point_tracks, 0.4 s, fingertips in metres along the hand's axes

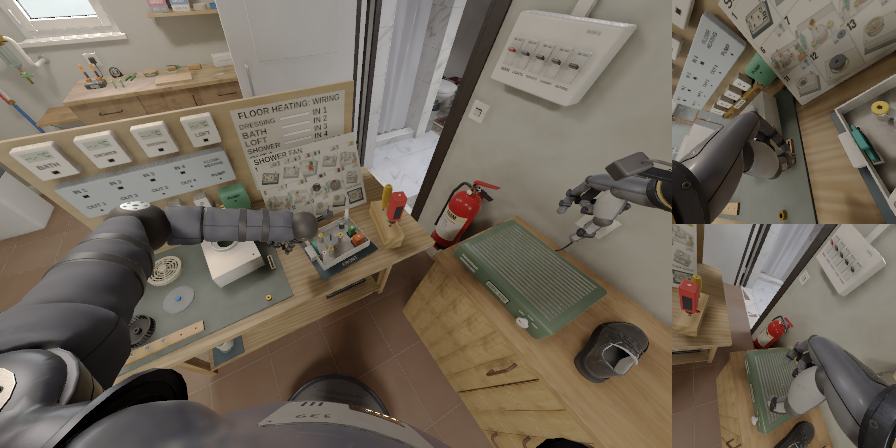R 454 -6 434, 0 64 77, 28 -74 61, 37, tips 15 11 124, 15 82 126, 6 44 74, -10 40 66, -22 39 60. L -166 82 734, -14 73 67, 68 56 -47, 0, tips 15 -37 125, 16 -58 125, 6 -44 71, -10 -41 63, -21 -39 57. Base. Head 8 50. Camera 717, 0 -64 -77
0: (632.4, 169.0, 0.342)
1: (574.8, 231.2, 0.417)
2: (564.2, 209.8, 0.452)
3 thumb: (0.015, 0.011, 0.124)
4 index: (0.015, 0.082, 0.126)
5 middle: (0.006, 0.044, 0.074)
6 ring: (-0.010, 0.040, 0.066)
7 little: (-0.022, 0.039, 0.060)
10: (283.8, 221.3, 0.654)
11: (286.2, 250.0, 0.730)
12: (282.7, 246.2, 0.739)
13 thumb: (0.015, -0.037, 0.125)
14 index: (0.016, -0.058, 0.125)
15 middle: (0.006, -0.044, 0.071)
16 ring: (-0.010, -0.041, 0.063)
17 little: (-0.021, -0.039, 0.057)
base: (0.000, 0.000, 0.000)
head: (0.138, 0.873)

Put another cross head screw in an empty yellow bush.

0: (632.6, 169.3, 0.342)
1: (574.9, 231.4, 0.417)
2: (564.3, 210.1, 0.452)
4 index: (0.015, 0.083, 0.126)
7 little: (-0.022, 0.039, 0.059)
10: (310.3, 205.0, 0.682)
11: (308.9, 233.6, 0.760)
12: (306.4, 229.6, 0.772)
13 thumb: (0.016, -0.040, 0.124)
14 index: (0.016, -0.056, 0.125)
15 middle: (0.006, -0.043, 0.071)
